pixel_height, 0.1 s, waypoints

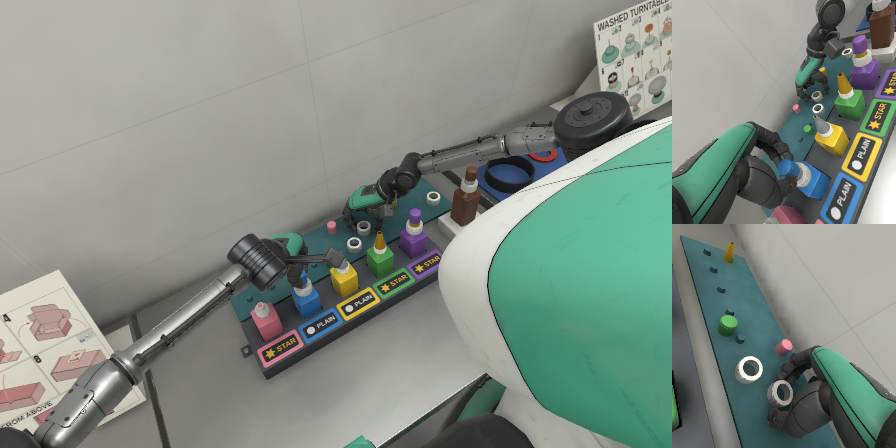R -2 753 656, 0 100 0, -92 0 38, 37, tips 15 20 124, 24 72 125, 6 72 125, -10 40 66, -22 39 59. L -129 620 428, 2 100 2, 0 2 -100, 15, tips 16 -32 123, 24 -63 125, 6 -62 124, -10 -43 56, -22 -42 51. Base. Camera 776, -7 74 66, 100 10 0

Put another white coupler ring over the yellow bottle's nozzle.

R364226022500500500494t500503500i500496500m500496501r500500501l501501500 L298276152500500500485t502487496i498509497m500505498r500500500l501501501 B500500500
